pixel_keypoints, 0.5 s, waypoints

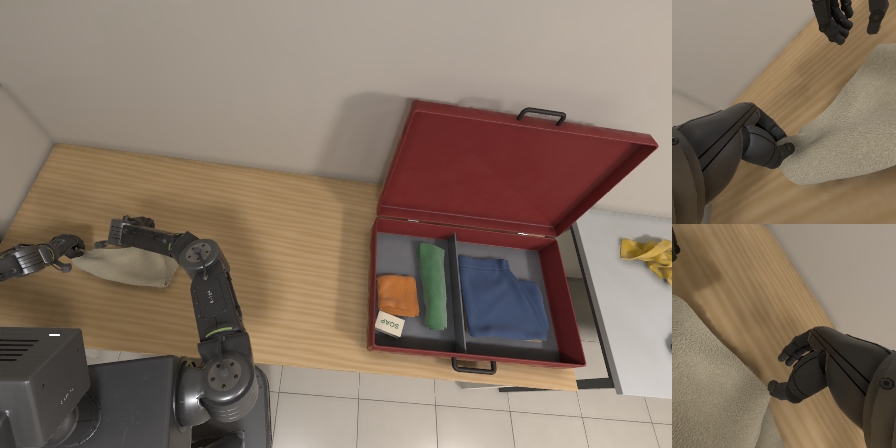R -628 44 1142, -8 55 83, -28 -81 51, 31, tips 13 20 104, 18 62 105, 4 64 104, -11 65 102, -23 67 92. L -805 91 1107, -12 44 89, -7 89 -45, 0, tips 15 -38 101, 13 -51 105, 3 -48 105, -11 -44 102, -23 -45 92. Base. Camera 1965, 12 -44 -89

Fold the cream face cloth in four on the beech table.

R296495516310540506311518514t500495501i500501501m500499501r500500500l500500500 L224518500t501478487i503519493m501508496r500500500l500500500 B500500500
